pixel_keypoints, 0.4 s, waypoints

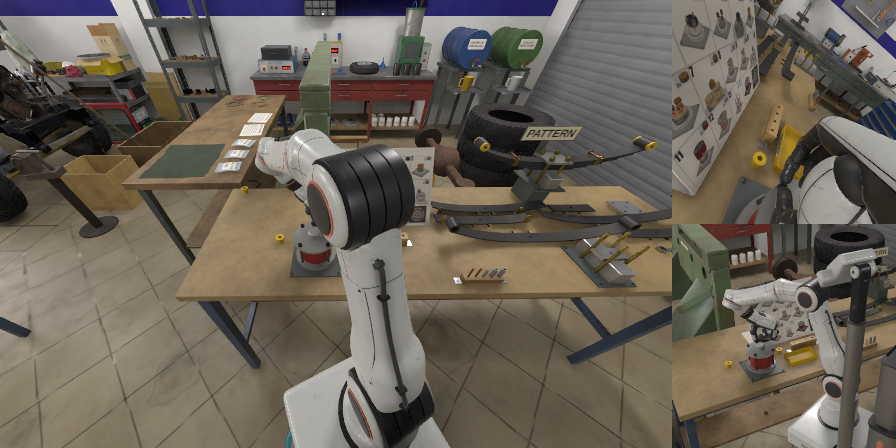R -26 11 778, 0 72 69, 99 11 -12, 0, tips 22 53 154, 27 80 157, 9 61 97, -14 57 87, -30 57 78. Base. Camera 650, 0 -73 -69

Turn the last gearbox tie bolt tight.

R490461501488502503493504499t505518490i503482489m500501494r500501495l500502495 B500500500
